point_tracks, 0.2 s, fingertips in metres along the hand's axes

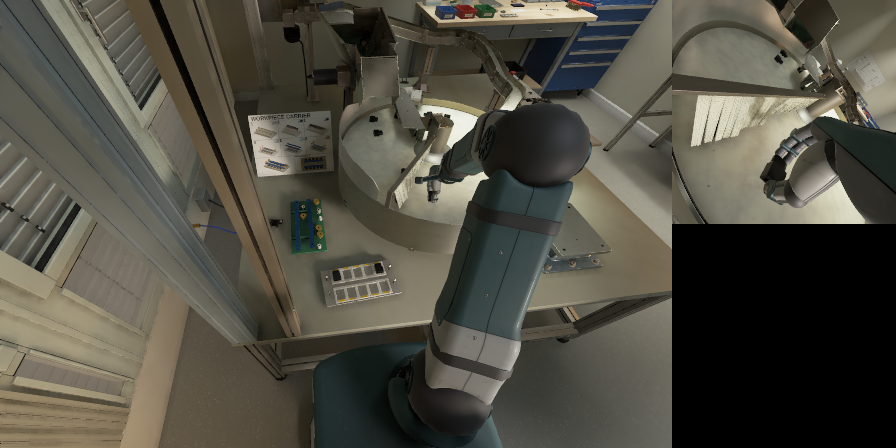R 314 -98 878, 10 65 75, 13 -76 64, 34, tips 15 23 124, 24 71 125, 7 72 125. Base. Camera 919, 0 -62 -79
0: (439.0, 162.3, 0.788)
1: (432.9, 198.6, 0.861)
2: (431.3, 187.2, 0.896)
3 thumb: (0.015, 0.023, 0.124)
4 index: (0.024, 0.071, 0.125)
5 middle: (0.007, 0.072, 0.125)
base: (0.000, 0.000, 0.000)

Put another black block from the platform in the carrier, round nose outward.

0: (437.4, 171.2, 0.753)
1: (430.7, 206.4, 0.831)
2: (429.6, 197.5, 0.856)
3 thumb: (0.016, 0.031, 0.122)
4 index: (0.024, 0.066, 0.124)
5 middle: (0.007, 0.068, 0.124)
base: (0.000, 0.000, 0.001)
